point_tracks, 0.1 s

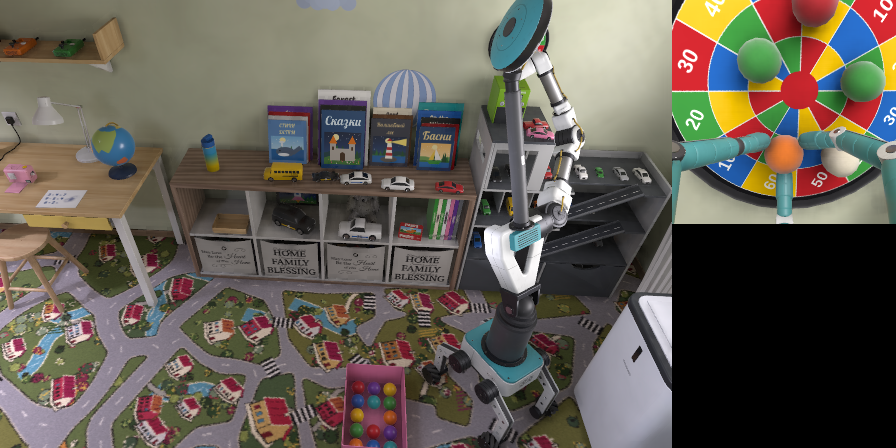R 792 -810 2208, 7 -58 81, 0 82 58, 30, tips 0 -21 199, 18 11 198, -18 11 199. Base. Camera 2213, 0 -75 -66
0: (512.3, 55.4, 2.110)
1: (507.4, 42.3, 2.193)
2: (505.1, 53.3, 2.222)
3: (0.000, -0.021, 0.199)
4: (0.018, 0.011, 0.198)
5: (-0.018, 0.011, 0.199)
base: (0.000, 0.000, 0.000)

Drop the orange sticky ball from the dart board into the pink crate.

0: (514.3, 57.8, 2.080)
1: (508.8, 46.2, 2.168)
2: (507.3, 53.9, 2.188)
3: (0.000, -0.014, 0.197)
4: (0.009, 0.006, 0.195)
5: (-0.009, 0.005, 0.196)
